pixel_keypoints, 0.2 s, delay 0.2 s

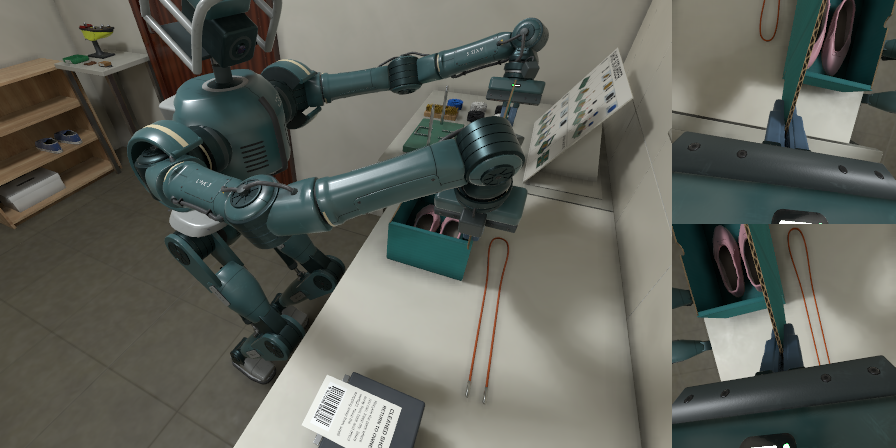R 222 13 580, 24 45 86, 89 25 -38, 2. L 389 -208 831, -14 94 31, -89 -25 37, 2. Base. Camera 582, -4 -76 -64

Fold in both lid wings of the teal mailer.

R621443527616499518631510509 L665283510649364504662365507
